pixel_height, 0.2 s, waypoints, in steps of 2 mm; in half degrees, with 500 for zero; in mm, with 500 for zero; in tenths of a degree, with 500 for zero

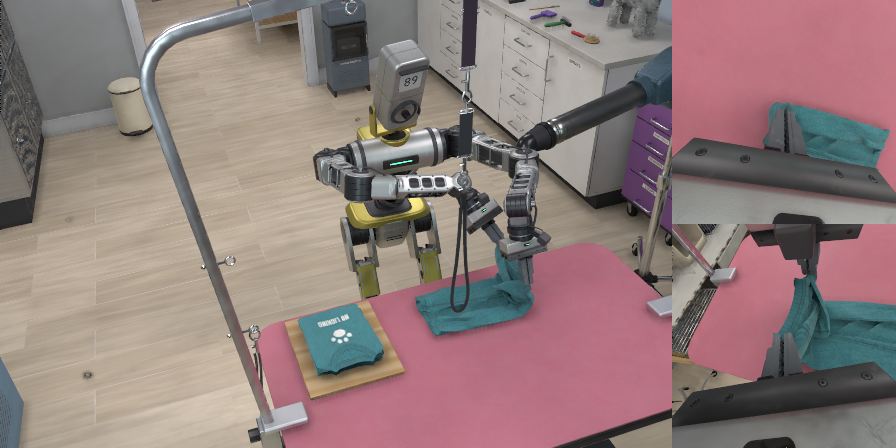R 381 1157 1516, 53 63 -57, -77 8 -63, 3. L 418 1168 1370, 13 95 -30, -96 4 -28, 3. Base. Camera 2189, -4 57 82, 100 8 0

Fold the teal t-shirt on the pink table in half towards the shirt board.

R500243517500502500499 L525278512500500500501 B500500500
